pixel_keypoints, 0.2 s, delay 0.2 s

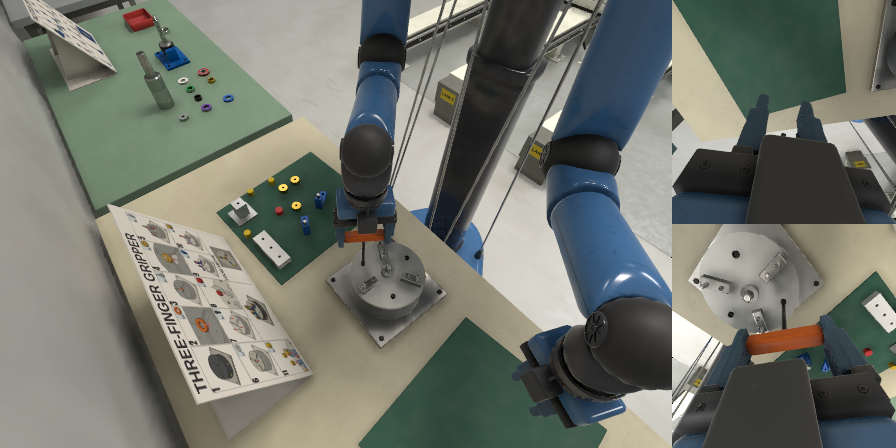R 54 25 681, 5 57 82, -100 7 0, 79. L 271 229 484, 4 57 82, -26 -78 56, 35. Base. Camera 763, -5 -57 -82

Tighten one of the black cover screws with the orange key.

R528460504545538475510500530 L740717500 B500500500
